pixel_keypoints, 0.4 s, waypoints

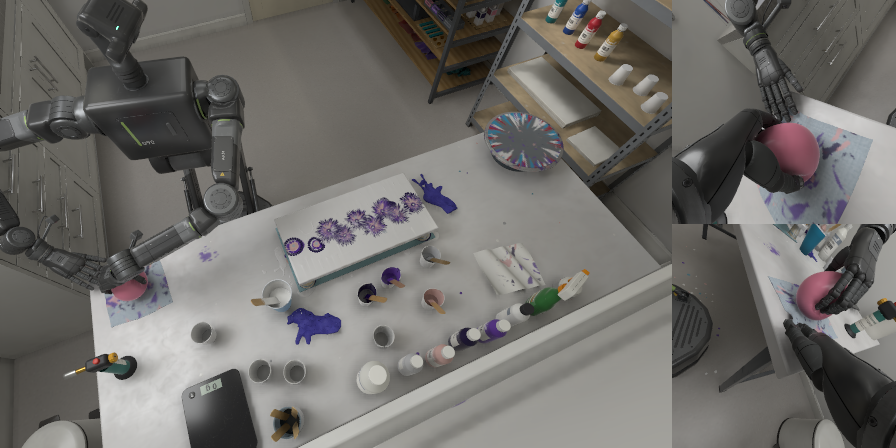R -851 162 1169, 3 49 87, 94 28 -19, 29, tips 56 104 74, 26 143 97, 4 153 102, -17 145 98, -40 123 85. L -667 184 1082, -1 47 88, 100 4 -2, 72, tips 16 -2 124, 21 -88 126, 4 -89 125, -12 -86 122, -28 -85 109. Base. Camera 1097, 0 -46 -89

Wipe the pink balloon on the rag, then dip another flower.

R232548504253565503261570506i500500500m499486513r500500500l500500500 L288568466322588469297586469t500494501i500503501m500502500r499502500 B500500500
